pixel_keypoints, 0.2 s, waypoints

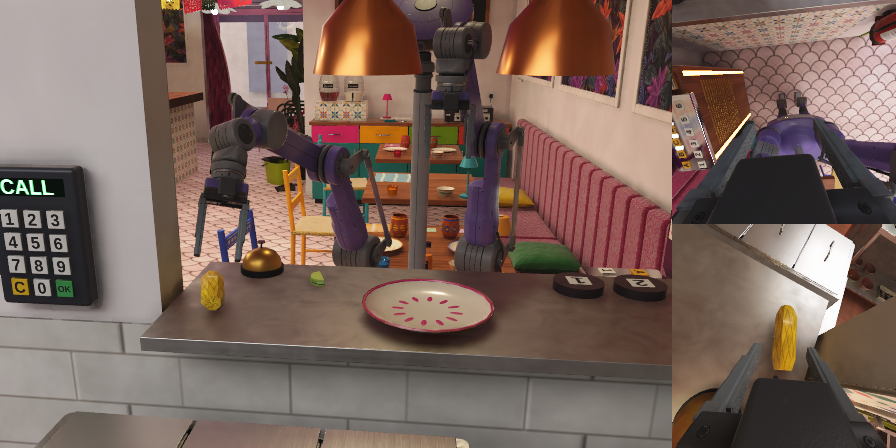R -216 52 1127, -5 93 -36, -96 -14 -24, 62. L 254 -162 1400, 0 96 28, -99 -3 12, 80. Camera 440, 0 -96 -28

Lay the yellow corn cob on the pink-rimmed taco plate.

R388470492 L612313500
